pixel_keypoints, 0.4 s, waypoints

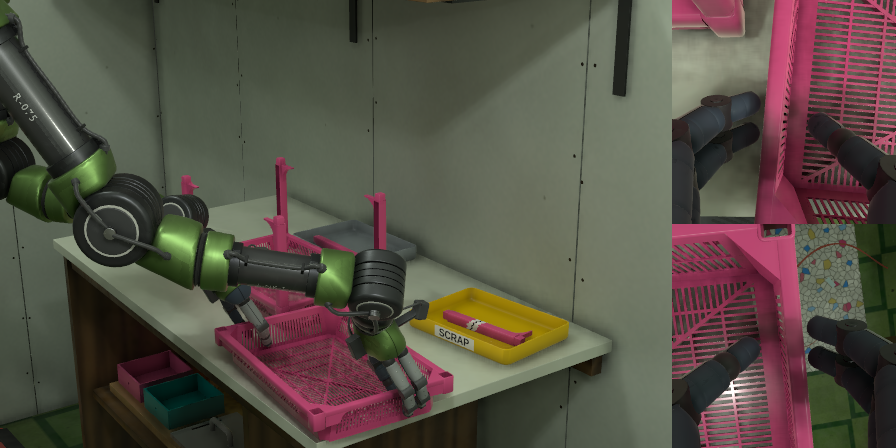R 98 251 1533, 35 84 42, 48 23 -85, 32, tips 0 -25 146, 12 24 147, -12 24 147. L -130 181 1765, 39 77 51, 50 29 -82, 32, tips 0 25 146, 12 -24 147, -12 -24 147. Base. Camera 758, -2 -95 -31

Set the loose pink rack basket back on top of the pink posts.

R539662502557749502576768502t500500500i500500500m500500500 L392583500430670502417655499t500499500i500500500m500499500 B500500500
